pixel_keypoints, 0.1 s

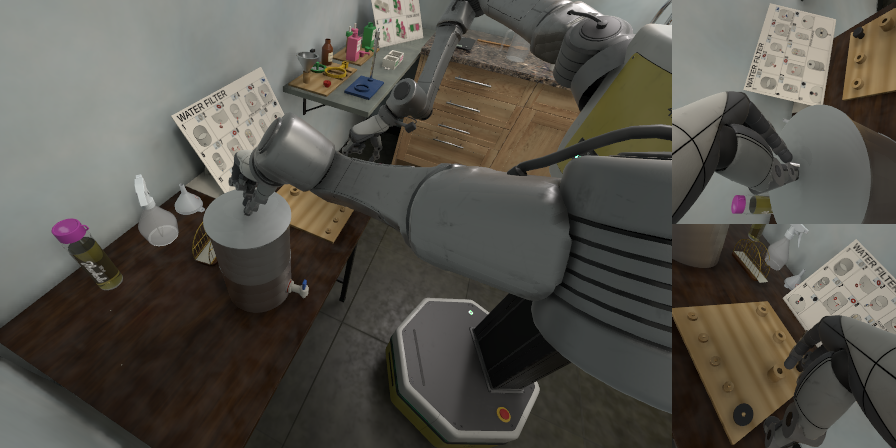R 74 -200 968, -10 67 73, -99 2 -15, 40, tips 12 11 130, 17 89 131, 7 47 80, -11 44 71. L -168 -37 582, -45 66 60, 34 75 -57, 0, tips 17 -42 135, 17 -63 136, 7 -49 68, -11 -47 60. Base. Camera 710, 9 -67 -73

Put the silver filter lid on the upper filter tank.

R529357509530409507514407509t502506493i500493493m500500500r500500500 L429383457411471459408453469t498510499i499491499m500502504r500503506
